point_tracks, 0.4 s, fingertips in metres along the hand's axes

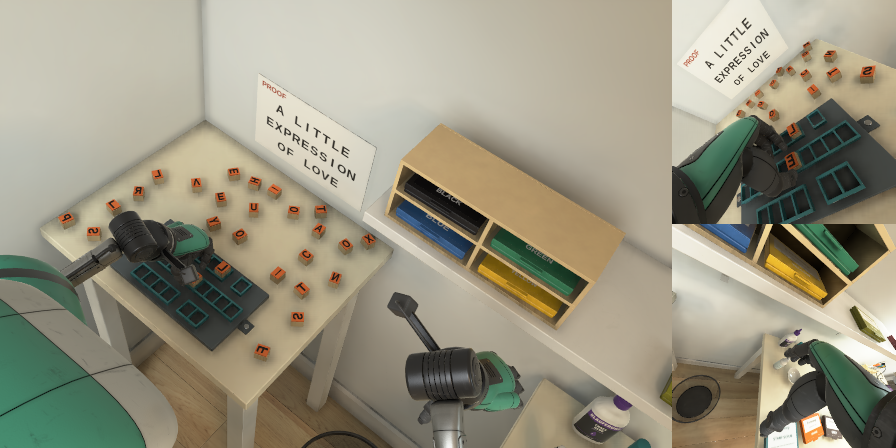R 169 236 858, -13 62 77, 87 -30 39, 96, tips 15 -12 123, 21 106 124, 4 106 125, -13 107 122, -28 104 102. L -266 89 1189, -13 62 77, -60 57 -56, 20, tips 15 -23 124, 15 -71 125, 7 -44 66, -10 -42 59, -22 -41 53. Base. Camera 1060, 13 -62 -77
0: (488.9, 356.7, 0.765)
1: (425.3, 415.2, 0.836)
2: (493.7, 380.6, 0.881)
3 thumb: (0.015, -0.012, 0.123)
4 index: (0.021, 0.106, 0.124)
5 middle: (0.004, 0.106, 0.125)
6 ring: (-0.013, 0.107, 0.122)
7 little: (-0.028, 0.104, 0.102)
10: (190.0, 231.4, 1.097)
11: (185.0, 277.2, 1.178)
12: (200.3, 264.2, 1.200)
13 thumb: (0.015, -0.023, 0.124)
14 index: (0.015, -0.071, 0.125)
15 middle: (0.007, -0.044, 0.066)
16 ring: (-0.010, -0.042, 0.059)
17 little: (-0.022, -0.041, 0.053)
base: (0.000, 0.000, 0.000)

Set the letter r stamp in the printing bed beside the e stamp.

0: (488.8, 356.6, 0.765)
1: (425.2, 415.1, 0.836)
2: (493.6, 380.5, 0.881)
10: (176.6, 207.6, 1.112)
11: (173.4, 255.5, 1.192)
12: (187.1, 241.0, 1.217)
13 thumb: (0.015, -0.022, 0.124)
14 index: (0.015, -0.072, 0.125)
15 middle: (0.006, -0.043, 0.073)
16 ring: (-0.010, -0.041, 0.065)
17 little: (-0.022, -0.041, 0.057)
